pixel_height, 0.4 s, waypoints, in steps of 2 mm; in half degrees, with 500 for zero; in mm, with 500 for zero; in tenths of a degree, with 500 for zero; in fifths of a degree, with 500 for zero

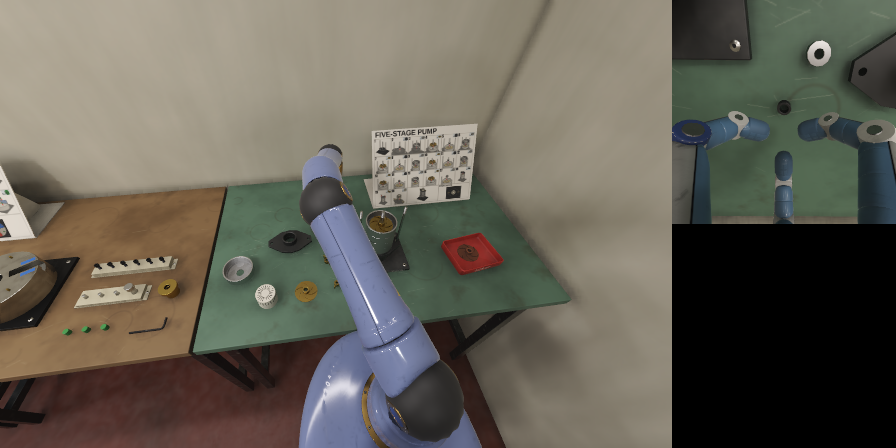R -17 686 644, 0 100 1, -93 -1 37, 30, tips 0 -24 132, 20 12 133, -20 11 133. Base. Head -9 49. Camera 1616, 0 75 66, 100 0 0

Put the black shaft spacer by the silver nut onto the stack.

R330227429500500500499i500500500m500499500
